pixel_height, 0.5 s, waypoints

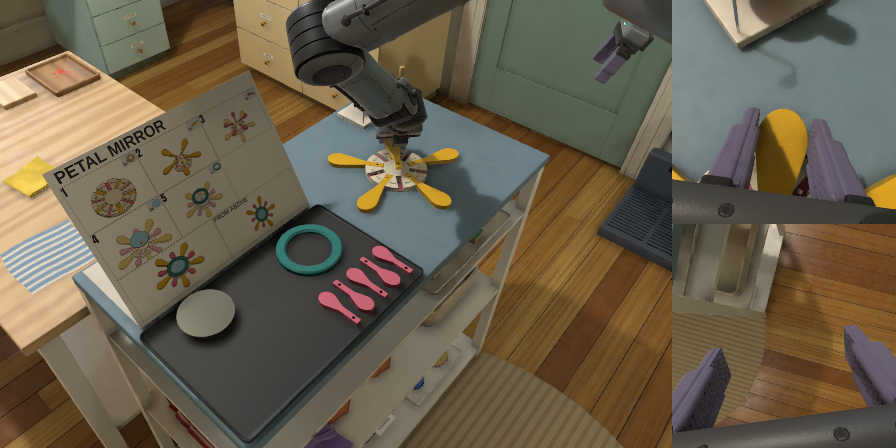R 641 677 1213, -36 93 8, 30 3 95, 94. L 134 768 1057, -3 77 64, 100 -2 7, 40. Base. Camera 813, 0 71 71, 100 0 0

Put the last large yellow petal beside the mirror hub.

R600066136 L387124036500500498490 B500500500
